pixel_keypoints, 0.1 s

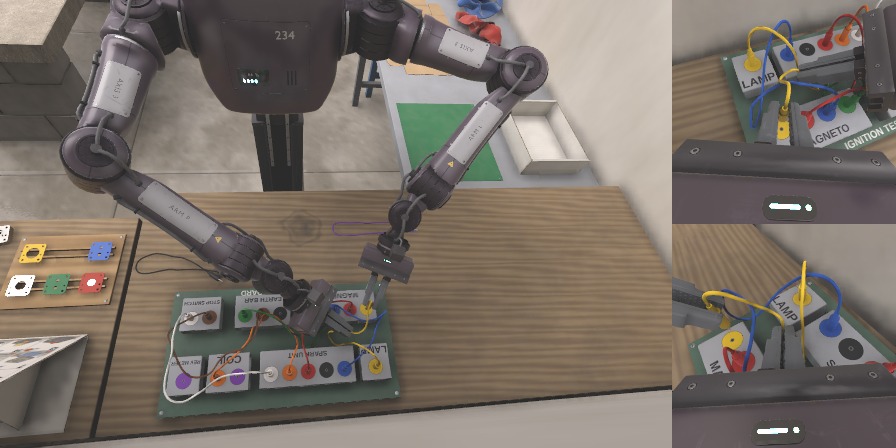R 22 234 764, 71 61 34, -42 77 -48, 2. L 79 173 775, -32 93 20, -93 -34 10, 12. Base. Camera 1722, 9 -49 -87

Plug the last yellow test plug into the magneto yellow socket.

R469613503510652500507661504 L553541504529611503538616505 B500500500
